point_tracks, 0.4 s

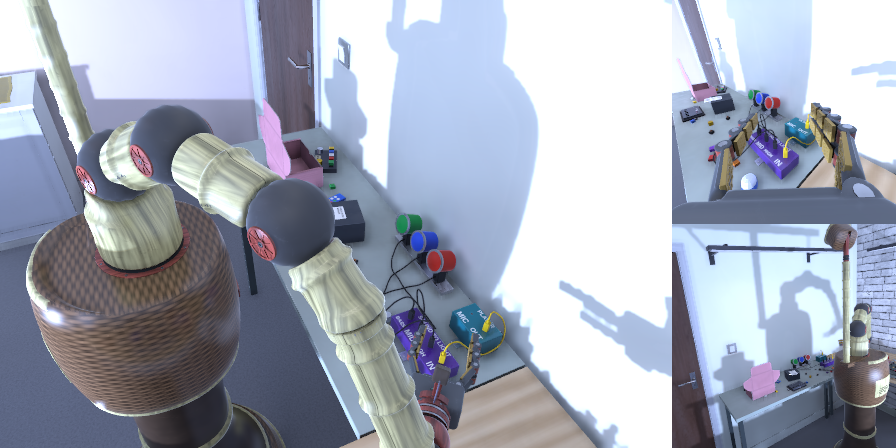R 214 225 942, 33 -48 81, 94 20 -27, 85. Base. Camera 992, 1 -77 -63
0: (435.6, 386.0, 0.844)
1: (419.1, 332.3, 0.956)
2: (473.7, 346.9, 0.928)
base: (0.000, 0.000, 0.000)

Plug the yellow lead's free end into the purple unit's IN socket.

done
